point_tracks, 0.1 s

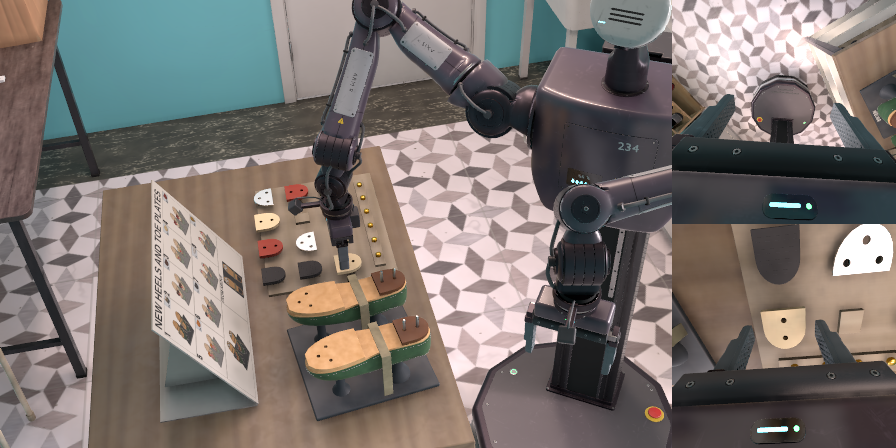R 12 61 1959, 8 73 67, -15 -66 74, 69. L 367 206 1414, 8 74 67, -90 -23 37, 110. Base. Camera 2241, -8 -74 -67
0: (336.1, 210.1, 1.878)
1: (343.6, 265.0, 1.926)
2: (337.3, 237.2, 1.992)
10: (574.3, 302.1, 1.334)
11: (526.7, 341.8, 1.438)
12: (608.5, 365.3, 1.391)
base: (0.000, 0.000, 0.000)

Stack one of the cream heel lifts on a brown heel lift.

0: (336.2, 211.6, 1.880)
1: (343.7, 266.4, 1.928)
2: (337.3, 238.6, 1.994)
10: (574.2, 302.0, 1.334)
11: (526.5, 341.7, 1.438)
12: (608.4, 365.3, 1.391)
